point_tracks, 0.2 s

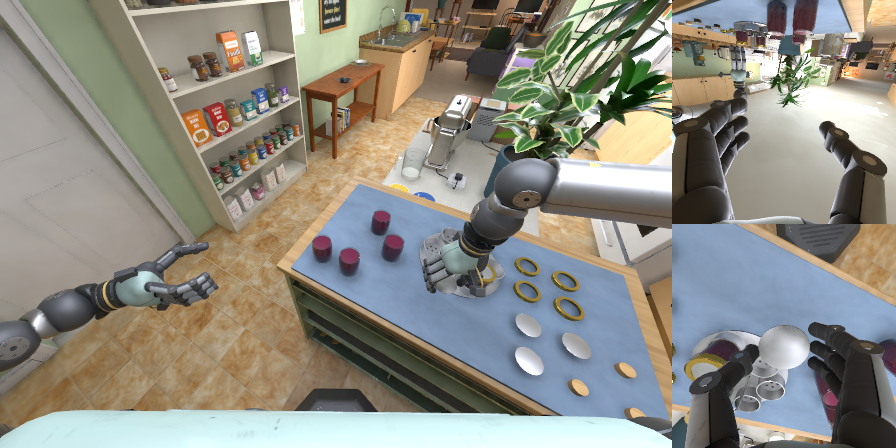R 280 145 571, -1 67 74, -100 -5 2, 58, tips 0 -38 145, 23 36 147, 0 38 147, -23 36 147. L -293 89 493, 90 -31 31, -44 -67 60, 84, tips 0 52 145, 23 -49 147, 0 -50 147, -23 -49 147. Base. Camera 1543, 0 -67 -74
0: (466.2, 253.1, 0.482)
1: (460.6, 280.8, 0.570)
2: (429.6, 279.1, 0.572)
3: (0.000, -0.038, 0.145)
4: (0.023, 0.036, 0.147)
5: (0.000, 0.038, 0.147)
6: (-0.023, 0.036, 0.147)
10: (138.0, 285.2, 0.456)
11: (200.1, 246.3, 0.524)
12: (204.0, 283.3, 0.462)
13: (0.000, 0.052, 0.145)
14: (0.023, -0.049, 0.147)
15: (0.000, -0.050, 0.147)
16: (-0.023, -0.049, 0.147)
base: (0.000, 0.000, 0.000)

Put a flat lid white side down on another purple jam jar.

0: (467.1, 253.3, 0.482)
1: (460.5, 280.9, 0.570)
2: (430.8, 279.2, 0.572)
3: (0.000, -0.037, 0.145)
5: (0.000, 0.036, 0.147)
6: (-0.023, 0.036, 0.146)
10: (138.5, 285.3, 0.455)
11: (200.6, 246.3, 0.523)
12: (204.6, 283.5, 0.461)
14: (0.023, -0.050, 0.147)
16: (-0.023, -0.050, 0.147)
base: (0.004, 0.013, 0.023)
